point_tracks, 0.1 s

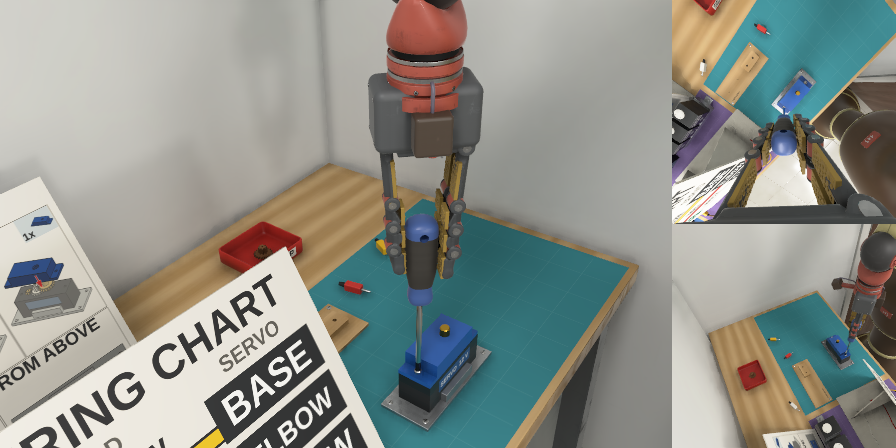R 84 27 670, 5 84 54, 100 -8 4, 31. Camera 613, -5 -83 -55
0: (422.2, 140.2, 0.605)
1: (394.5, 252.2, 0.669)
2: (445.2, 247.8, 0.671)

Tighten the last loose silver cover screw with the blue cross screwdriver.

0: (421.4, 143.0, 0.605)
1: (399.3, 248.4, 0.678)
2: (440.0, 255.9, 0.663)
